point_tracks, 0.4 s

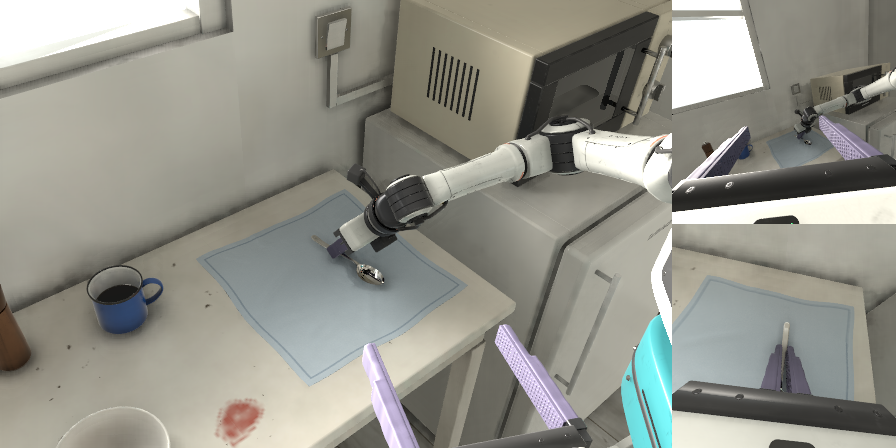R 3 46 1248, -43 33 84, 73 -43 54, 8. L 101 122 632, -26 -57 78, 96 -9 25, 128. Camera 1606, 3 -77 -64
0: (366.4, 226.9, 1.146)
1: (331.3, 250.9, 1.240)
2: (342.1, 244.3, 1.255)
10: (496.8, 456.2, 0.538)
11: (509.9, 339.9, 0.651)
12: (366.8, 361.0, 0.613)

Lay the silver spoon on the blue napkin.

0: (366.6, 224.4, 1.143)
1: (324.0, 253.1, 1.227)
2: (349.2, 237.8, 1.262)
10: (459.2, 427.7, 0.596)
11: (448.2, 336.8, 0.710)
12: (360.5, 356.1, 0.682)
